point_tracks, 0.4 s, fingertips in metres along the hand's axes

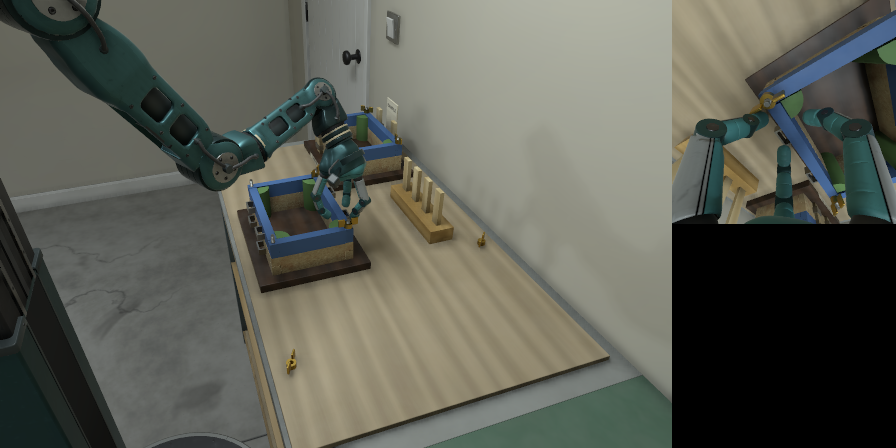R 15 -31 1073, 1 83 56, -75 -37 55, 49, tips 0 -30 151, 30 17 152, -30 17 152. Base. Camera 709, -2 -83 -56
0: (341.9, 158.5, 1.006)
1: (354.1, 214.2, 1.054)
2: (330.0, 203.0, 1.092)
3 thumb: (0.000, -0.030, 0.151)
4 index: (0.030, 0.017, 0.152)
5 middle: (-0.030, 0.017, 0.152)
base: (0.000, 0.000, 0.000)

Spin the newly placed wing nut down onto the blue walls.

0: (341.6, 165.4, 0.982)
1: (354.9, 222.3, 1.030)
2: (328.8, 209.9, 1.070)
3 thumb: (0.000, -0.036, 0.153)
base: (0.000, 0.000, -0.001)
